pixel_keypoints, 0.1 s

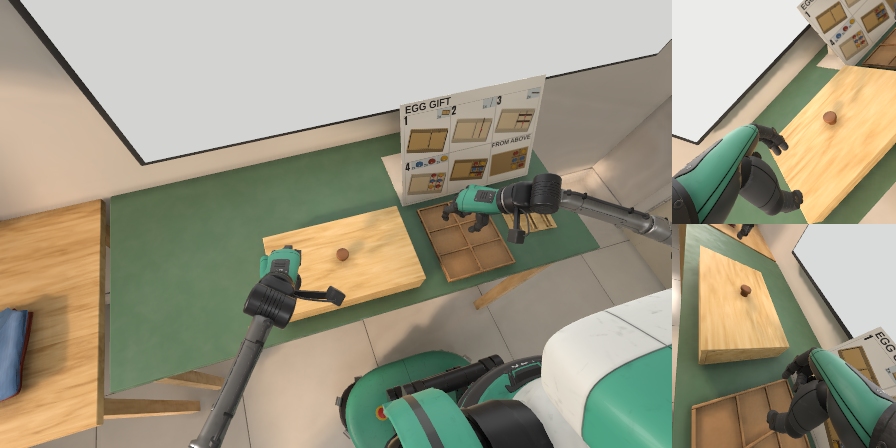R 307 -3 868, -1 45 89, -88 -42 21, 32, tips 15 14 124, 15 80 126, 6 43 74, -10 40 66, -21 39 59. L -91 119 754, -1 45 89, 4 89 -45, 60, tips 15 -9 124, 23 -84 125, 7 -84 125, -10 -40 66, -21 -39 60. Base. Camera 909, 1 -46 -89

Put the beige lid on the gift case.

done
